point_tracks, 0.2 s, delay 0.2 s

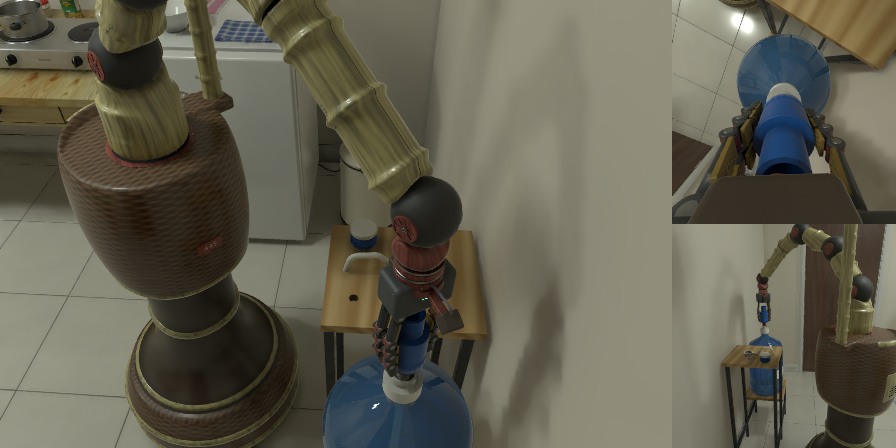R 107 187 817, 1 73 69, 90 -31 31, 57. Base. Camera 853, -1 -73 -69
0: (413.2, 297.1, 0.734)
1: (384.0, 357.3, 0.805)
2: (427.9, 338.1, 0.828)
base: (0.000, 0.000, 0.000)

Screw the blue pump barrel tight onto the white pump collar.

0: (411.1, 305.8, 0.748)
1: (384.2, 363.7, 0.820)
2: (425.4, 345.4, 0.842)
